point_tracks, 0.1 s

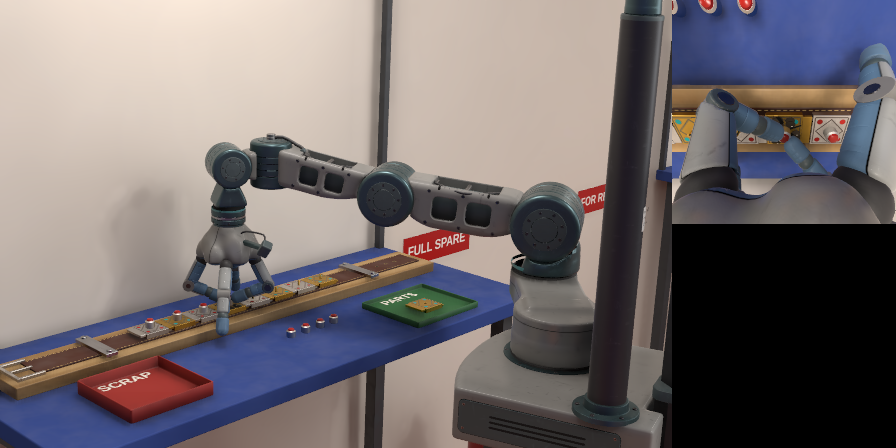R -189 151 1973, -2 96 27, -100 -2 0, 8, tips 0 -13 126, 115 0 145, 0 14 126, -114 0 146. Base. Camera 703, 2 -96 -27
0: (227.6, 243.6, 1.941)
1: (235.8, 309.1, 1.973)
2: (219.9, 308.7, 1.973)
3: (0.000, -0.013, 0.126)
4: (0.115, 0.000, 0.145)
5: (0.000, 0.014, 0.126)
6: (-0.114, 0.000, 0.146)
base: (0.000, 0.000, 0.000)

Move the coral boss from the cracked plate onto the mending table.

0: (228.2, 238.5, 1.938)
1: (234.0, 304.1, 1.971)
2: (222.6, 303.8, 1.971)
3: (0.000, -0.003, 0.116)
4: (0.108, 0.000, 0.150)
5: (0.000, -0.004, 0.108)
6: (-0.107, 0.000, 0.151)
